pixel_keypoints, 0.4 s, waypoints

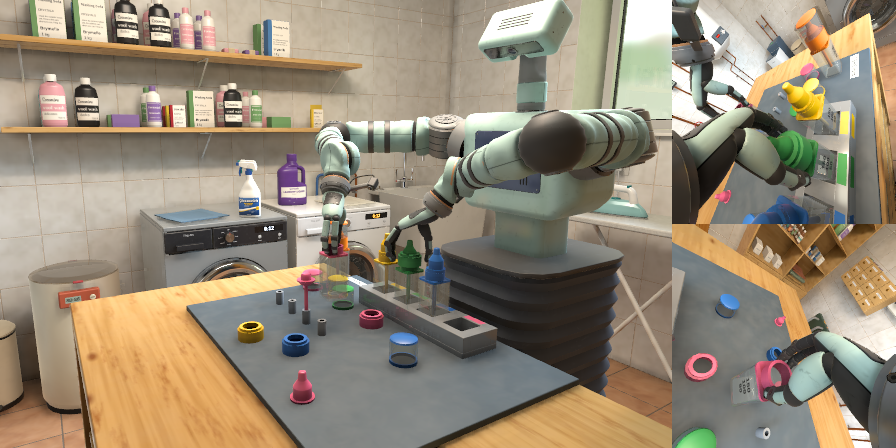R -3 48 1023, -1 98 20, -24 19 -95, 33, tips 12 15 104, 19 60 105, 3 61 105. L 161 70 1056, 0 98 20, 98 4 -20, 60, tips 12 -3 105, 18 -76 105, 3 -76 105. Base. Camera 1284, 0 -98 -19

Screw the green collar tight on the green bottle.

R498448502499529495495535508t503521495i499487496m501493498 L573465503586544518555548485t500497500i500503500m500504500 B500500500
